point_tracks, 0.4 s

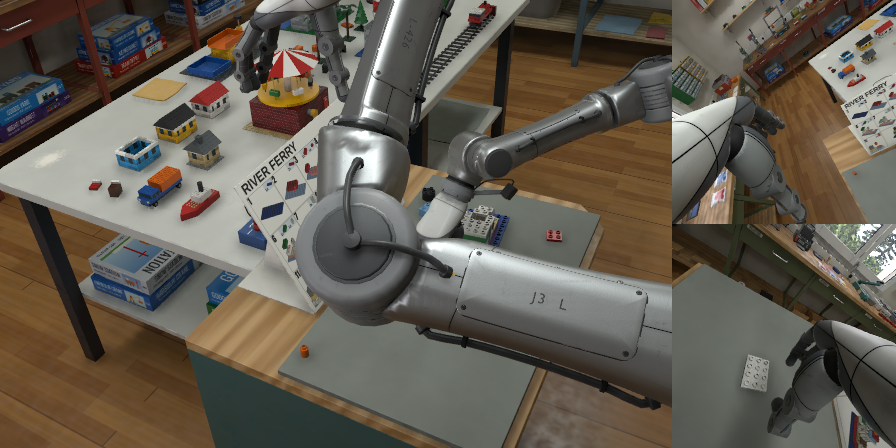R 198 90 1295, 6 79 60, -71 46 -53, 31, tips 14 18 123, 16 84 124, 7 47 80, -10 43 71. L -42 -173 828, 6 80 60, 90 21 -37, 104, tips 9 10 133, 25 -112 135, 6 -113 135, -11 -113 131. Base. Camera 957, -6 -80 -60
0: (440.8, 219.9, 1.222)
1: (447.1, 263.5, 1.308)
2: (430.2, 276.7, 1.281)
3: (0.014, 0.018, 0.123)
4: (0.016, 0.084, 0.124)
5: (0.007, 0.047, 0.080)
6: (-0.010, 0.043, 0.071)
10: (290.2, -18.0, 0.757)
11: (346.5, 88.1, 0.805)
12: (256.7, 75.0, 0.851)
13: (0.009, 0.010, 0.133)
14: (0.025, -0.112, 0.135)
15: (0.006, -0.113, 0.135)
16: (-0.011, -0.113, 0.131)
base: (0.000, 0.000, 0.000)

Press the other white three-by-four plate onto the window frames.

0: (432.5, 239.3, 1.213)
1: (436.2, 280.7, 1.302)
2: (425.4, 297.2, 1.268)
3: (0.015, 0.018, 0.123)
5: (0.006, 0.047, 0.081)
10: (290.0, -17.8, 0.757)
11: (346.4, 88.2, 0.806)
12: (256.7, 75.1, 0.852)
